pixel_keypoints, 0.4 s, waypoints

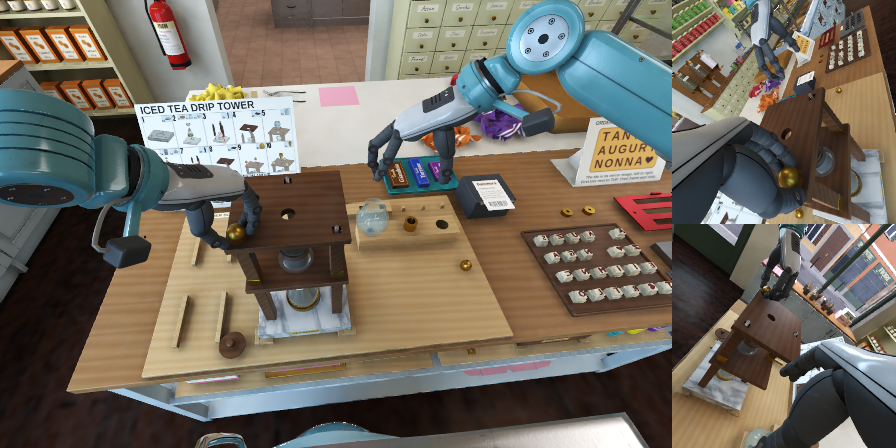R 117 -80 474, 0 63 77, -99 -13 10, 90, tips 15 -7 124, 23 96 127, 7 100 125. L -143 12 419, 1 62 79, -65 60 -47, 24, tips 16 -28 124, 24 -67 125, 6 -67 125. Base. Camera 1439, 0 -63 -78

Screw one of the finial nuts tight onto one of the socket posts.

R590317501609429500537418501t500501500i501504498m500500500 L368413503391518514406502492t500492498i499503499m500504498
